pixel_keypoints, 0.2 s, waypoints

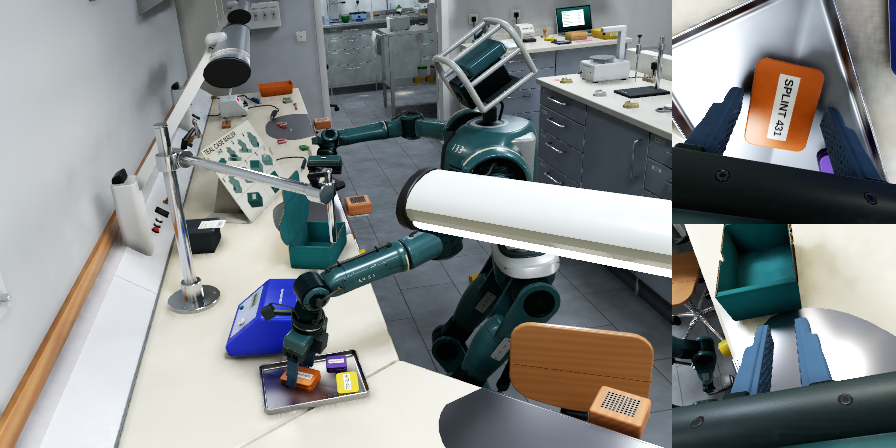R -51 -121 2097, -14 82 -56, -98 -2 22, 20. L -75 313 1359, -13 87 48, 43 -39 81, 68. Base. Camera 1715, -8 -92 -39

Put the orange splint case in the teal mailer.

R489402500 L470655502473703502454738502 B500500500
